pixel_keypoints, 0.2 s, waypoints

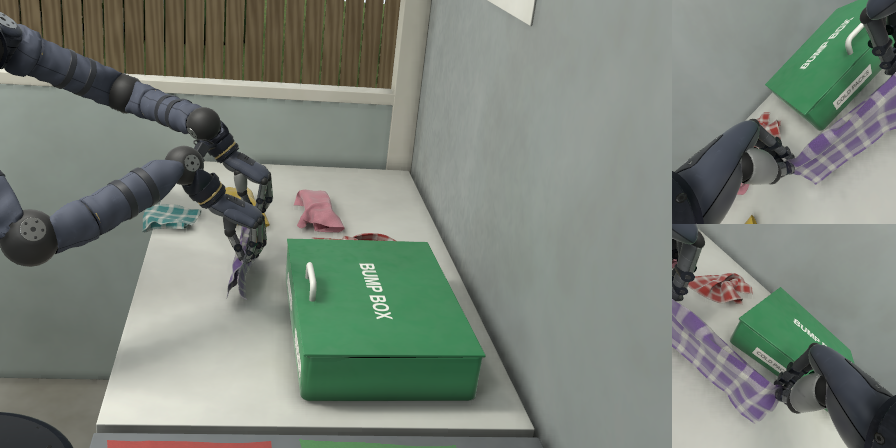R -179 57 1636, 1 92 40, 99 -6 12, 0, tips 12 39 124, 21 51 126, 4 52 126, -13 47 121, -27 49 109. L -182 -27 1834, 1 92 39, -99 -4 12, 0, tips 15 -40 126, 22 -54 127, 4 -51 126, -13 -47 121, -28 -49 109. Base. Camera 832, 8 -92 -39

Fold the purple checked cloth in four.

R396468503398552503408550502t505524490i499486494m501493497r500500500l500501500 L407412503408488503417488503t502474489i497516494m501507496r500500500 B500500500
